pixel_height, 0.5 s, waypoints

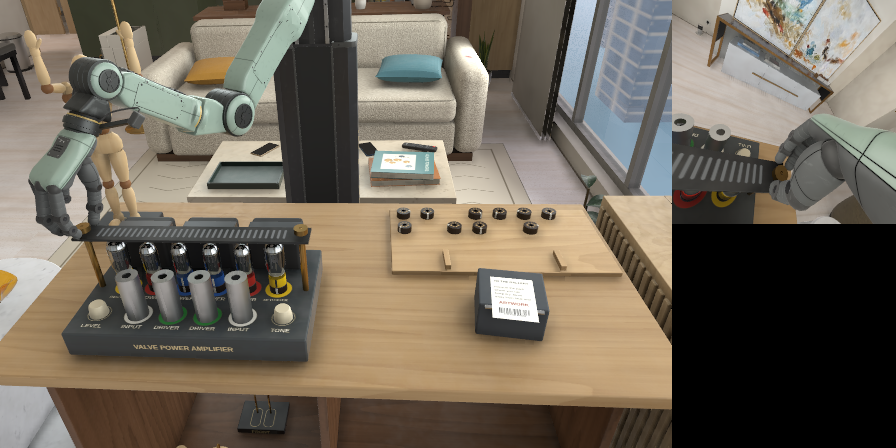R -486 493 814, -1 100 0, -50 0 -87, 27, tips 19 34 149, 31 79 150, 8 80 150, -13 49 80. Base. Camera 703, -2 53 85, 100 4 0

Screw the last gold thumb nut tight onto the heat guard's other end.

R081222209500499499475t503527492i498484497m500484496r500500497 B500500500
